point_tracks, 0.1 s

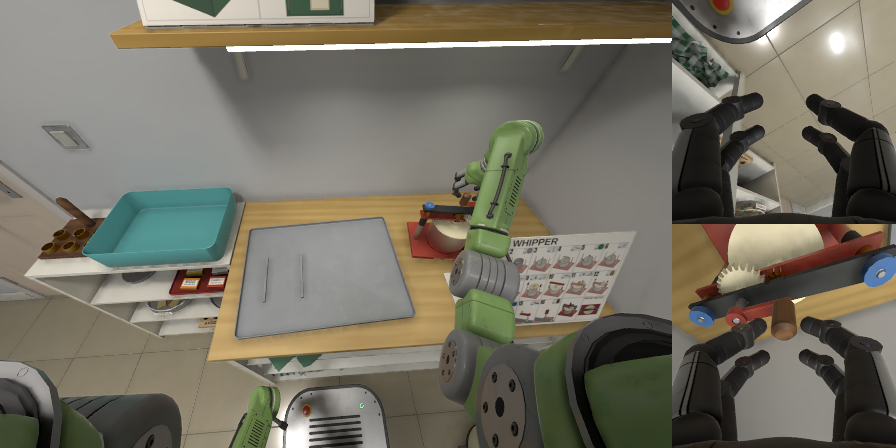R 419 -104 739, 14 30 94, -94 -26 22, 31, tips 19 -24 146, 18 24 147, -18 23 146, -18 -23 146. L -261 684 831, -23 70 67, -45 53 -71, 40, tips 18 28 147, 18 -28 147, -18 -28 147, -18 28 147. Base. Camera 1622, 0 -64 -77
0: (485.3, 170.8, 0.626)
1: (476.1, 192.1, 0.734)
2: (458.8, 188.4, 0.745)
3: (0.019, -0.024, 0.146)
4: (0.018, 0.024, 0.147)
5: (-0.018, 0.023, 0.146)
6: (-0.018, -0.023, 0.146)
10: (262.2, 410.0, 0.750)
11: (255.6, 425.2, 0.809)
12: (267.0, 406.3, 0.852)
13: (0.018, 0.028, 0.147)
14: (0.018, -0.028, 0.147)
15: (-0.018, -0.028, 0.147)
16: (-0.018, 0.028, 0.147)
base: (0.000, 0.000, 0.000)

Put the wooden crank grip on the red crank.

0: (487.0, 168.4, 0.620)
1: (478.7, 190.4, 0.727)
2: (458.9, 186.2, 0.740)
3: (0.019, -0.030, 0.146)
4: (0.018, 0.030, 0.147)
5: (-0.018, 0.029, 0.146)
6: (-0.018, -0.029, 0.146)
10: (262.1, 409.9, 0.750)
11: (255.6, 425.1, 0.810)
12: (266.9, 406.3, 0.852)
